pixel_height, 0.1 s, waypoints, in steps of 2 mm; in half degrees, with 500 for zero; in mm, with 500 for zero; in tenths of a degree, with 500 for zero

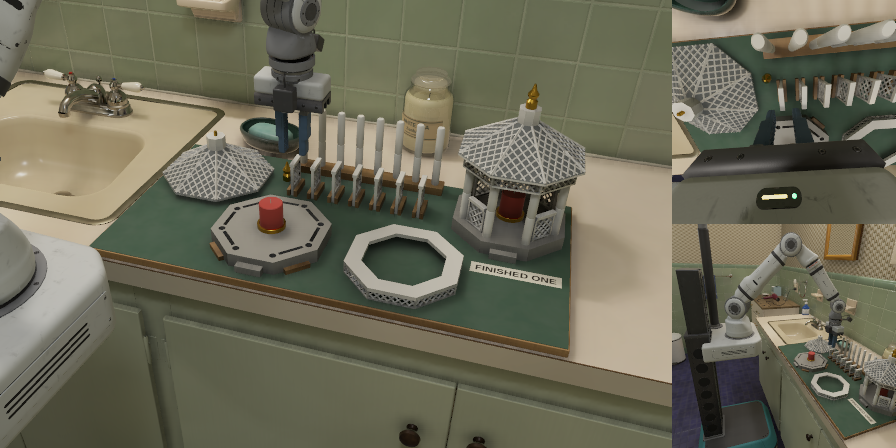R -58 505 971, 0 100 0, 96 0 -28, 24. Base. Camera 1413, 1 56 83, 100 -2 0

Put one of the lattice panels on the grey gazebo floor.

R295146449500501499500 B500500500
